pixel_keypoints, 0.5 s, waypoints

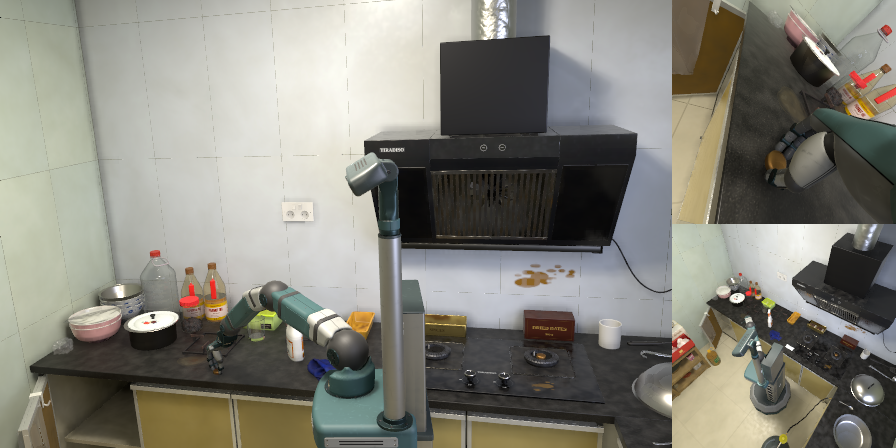R -455 554 2182, 5 97 24, -66 -14 74, 27, tips 15 24 124, 22 66 125, 4 65 125. Base. Camera 1041, -5 -97 -23

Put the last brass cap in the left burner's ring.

R386598495391644498387640493t501517496i499489497m500494498 B500500500
